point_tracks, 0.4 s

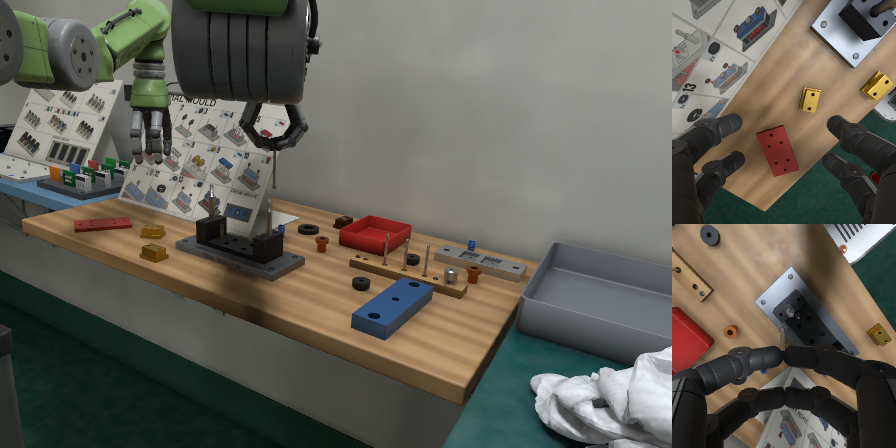R -114 -134 926, -6 95 32, -94 5 -33, 0, tips 18 -8 131, 18 7 131, -18 6 130, -18 -6 130. L -376 -146 1063, -6 95 31, 11 32 -94, 70, tips 19 43 146, 18 -43 147, -18 -43 146, -18 43 147. Base. Camera 388, 7 -95 -32
0: (273.1, 79.5, 0.888)
1: (276.9, 148.6, 0.930)
2: (265.9, 148.6, 0.923)
3: (0.018, -0.008, 0.131)
4: (0.018, 0.007, 0.131)
5: (-0.018, 0.006, 0.130)
6: (-0.018, -0.006, 0.130)
10: (149.6, 92.2, 1.025)
11: (147.6, 156.4, 1.020)
12: (157.2, 148.1, 1.105)
13: (0.019, 0.043, 0.146)
14: (0.018, -0.043, 0.147)
15: (-0.018, -0.043, 0.146)
16: (-0.018, 0.043, 0.147)
base: (0.000, 0.000, 0.000)

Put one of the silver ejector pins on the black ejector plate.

0: (259.4, 89.2, 0.893)
1: (263.7, 157.5, 0.935)
2: (252.8, 157.6, 0.928)
3: (0.018, -0.004, 0.129)
4: (0.018, 0.001, 0.128)
5: (-0.018, 0.001, 0.128)
6: (-0.018, -0.001, 0.128)
10: (150.1, 92.6, 1.026)
11: (148.0, 156.7, 1.021)
12: (157.6, 148.4, 1.106)
15: (-0.018, -0.044, 0.146)
16: (-0.018, 0.044, 0.146)
